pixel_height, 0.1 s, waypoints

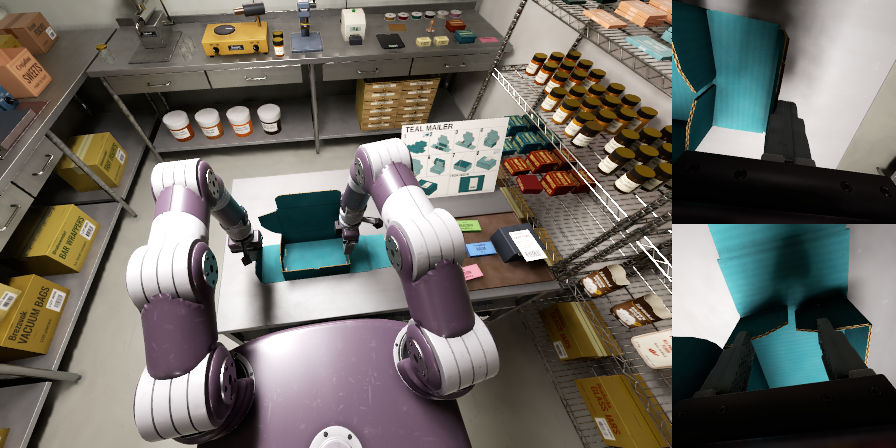R 37 816 475, -5 100 2, 12 3 -99, 67. L -280 827 425, -1 100 -1, -99 -1 -14, 0. Base. Head -8 56. Camera 897, 0 83 56, 100 0 0

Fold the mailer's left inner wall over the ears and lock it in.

R346243072498500500501 L253255069500500500501 B500500499 E503498
